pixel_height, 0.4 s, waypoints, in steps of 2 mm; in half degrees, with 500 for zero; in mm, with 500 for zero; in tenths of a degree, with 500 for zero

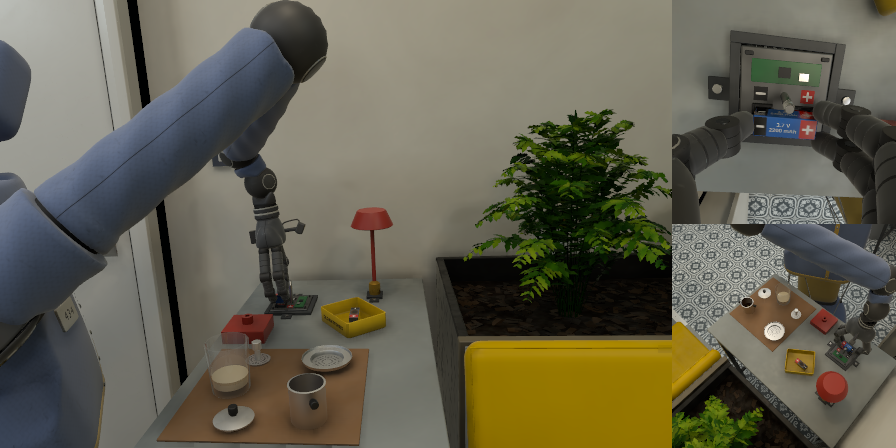R -158 413 1161, 11 99 -6, -7 -6 -100, 50, tips 0 -37 176, 15 35 178, -15 37 178. Base. Camera 1279, -1 22 98, 100 6 0

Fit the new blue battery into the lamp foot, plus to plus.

R280289431501500503485t500509498i500494499m500491498 B500500500
